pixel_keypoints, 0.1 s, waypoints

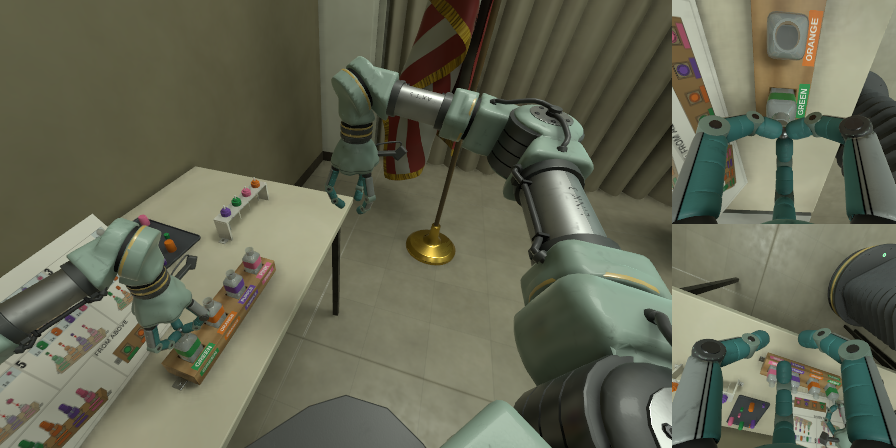R 38 -49 649, 0 77 64, -44 58 -69, 35, tips 0 -26 146, 22 13 146, -22 13 146. L -310 218 589, -1 77 64, 97 -16 20, 6, tips 0 11 130, 10 -5 131, -10 -5 131. Base. Camera 662, 0 -77 -64

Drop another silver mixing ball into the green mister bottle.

R518391501521456500511476500t500500500i501500500m499500500 L321607500350660499339663501t500492494i486506489m514507489 B500500500
